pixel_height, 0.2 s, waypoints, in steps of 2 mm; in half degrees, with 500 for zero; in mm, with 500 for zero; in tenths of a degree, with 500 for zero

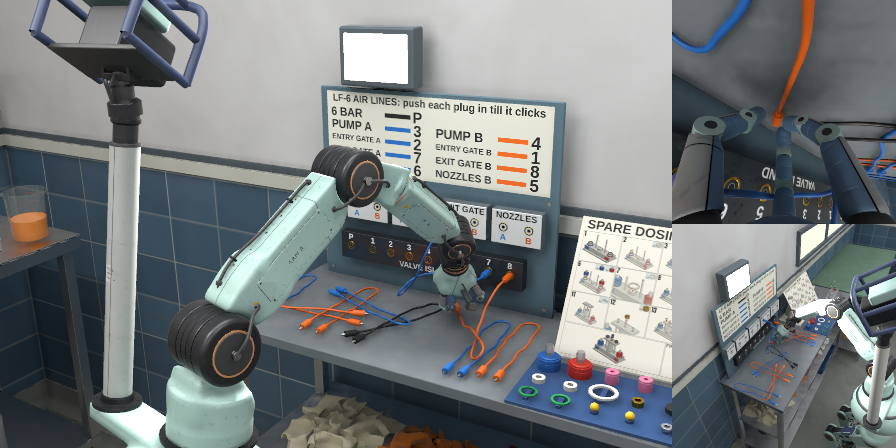R 248 786 1710, 7 84 54, -97 -5 22, 16, tips 0 -32 147, 7 3 146, -8 4 147. Base. Camera 1677, -1 32 95, 100 3 0

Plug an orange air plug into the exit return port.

R453302446500500500499t500501500i499500500m500500500 B500500500
